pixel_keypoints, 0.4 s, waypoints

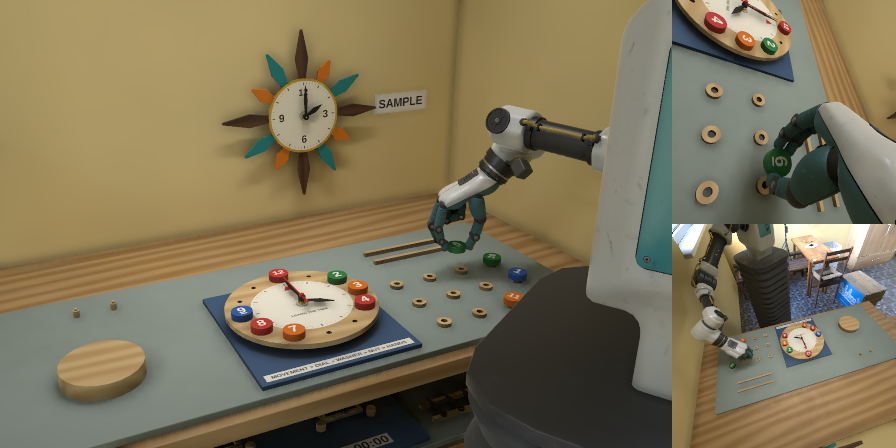R 220 34 1302, 0 93 37, -100 -2 6, 27, tips 15 26 124, 23 68 125, 6 68 125, -9 40 59, -21 39 53. Base. Camera 590, 0 -93 -37

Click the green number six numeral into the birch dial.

R589449439595549441576548440t500510498i499495499m500495498r499502498l500501499 B500500500
